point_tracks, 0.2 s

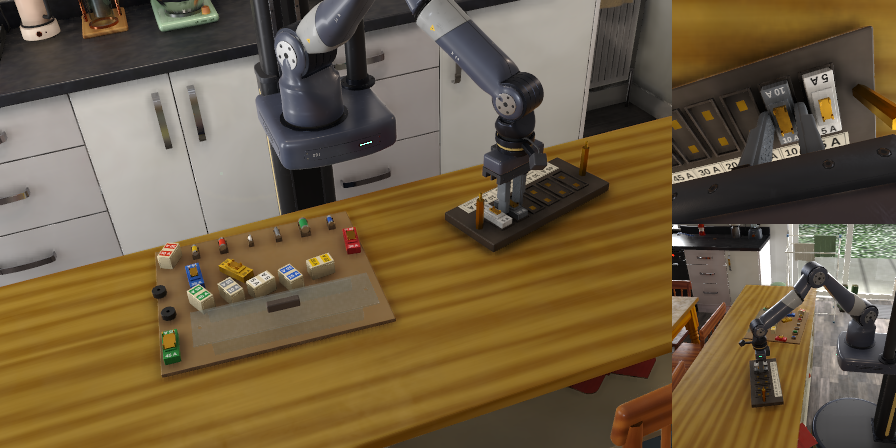R 337 -41 1343, 9 81 58, -83 38 -41, 25. Base. Camera 823, -9 -81 -58
0: (513.2, 147.2, 1.274)
1: (518.0, 197.4, 1.353)
2: (501.1, 206.0, 1.334)
base: (0.000, 0.000, 0.000)

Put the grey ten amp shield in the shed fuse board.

0: (513.4, 146.3, 1.273)
1: (513.4, 198.7, 1.347)
2: (505.9, 202.5, 1.339)
